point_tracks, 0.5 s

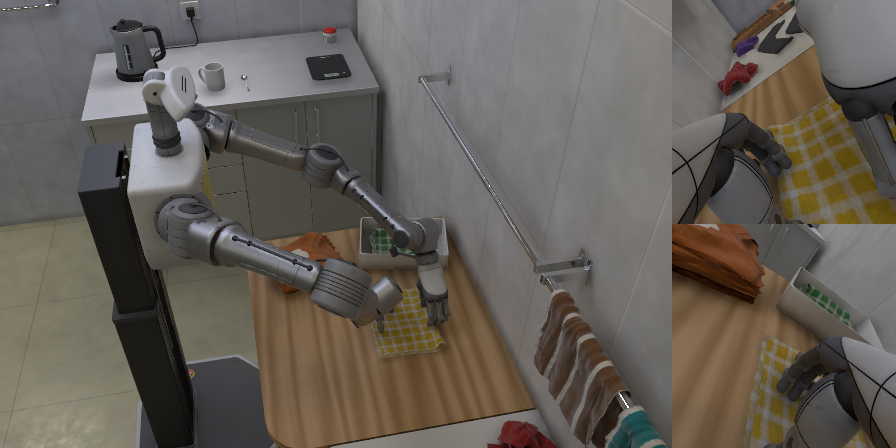R 126 264 1845, 2 77 63, 14 -63 76, 55, tips 13 15 134, 25 87 135, 7 86 135, -11 87 132. L 258 249 1855, 2 77 63, -29 -60 75, 55, tips 13 -15 134, 25 -86 136, 7 -86 135, -12 -86 132. Base. Camera 1400, -3 -77 -63
0: (380.7, 286.7, 1.769)
1: (378.6, 327.2, 1.816)
2: (381.1, 307.4, 1.874)
3: (0.013, 0.015, 0.134)
4: (0.025, 0.087, 0.135)
5: (0.007, 0.086, 0.135)
6: (-0.011, 0.087, 0.132)
10: (429.5, 280.9, 1.779)
11: (421.6, 302.2, 1.883)
12: (432.0, 320.9, 1.827)
13: (0.013, -0.015, 0.134)
14: (0.025, -0.086, 0.136)
15: (0.007, -0.086, 0.135)
16: (-0.012, -0.086, 0.132)
base: (0.000, 0.000, 0.000)

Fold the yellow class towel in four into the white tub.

0: (380.7, 289.3, 1.775)
1: (378.6, 329.6, 1.823)
2: (381.0, 309.7, 1.880)
4: (0.025, 0.086, 0.135)
5: (0.007, 0.085, 0.135)
10: (429.5, 283.0, 1.784)
11: (421.5, 304.1, 1.888)
12: (431.9, 322.8, 1.832)
14: (0.025, -0.087, 0.136)
